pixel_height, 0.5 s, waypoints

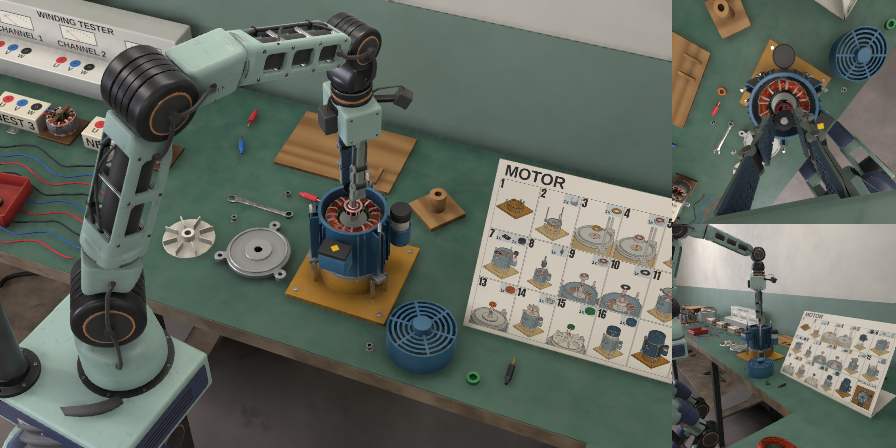R 4 1123 1159, 0 100 0, 39 0 -92, 29. Camera 1358, -2 73 69, 100 2 0

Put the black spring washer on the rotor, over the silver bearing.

R352195201500500500496
